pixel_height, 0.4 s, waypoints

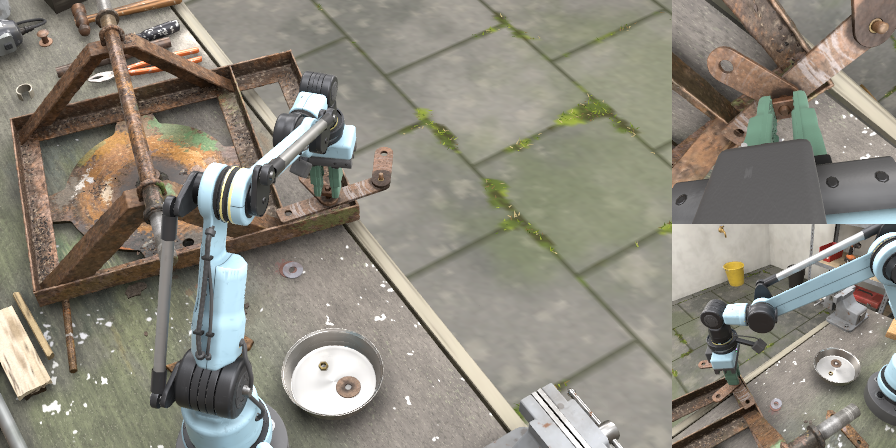R -82 1211 1104, 0 100 0, 98 0 -19, 18. Camera 1299, -4 76 64, 100 6 0

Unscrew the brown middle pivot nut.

R327186087500389500482
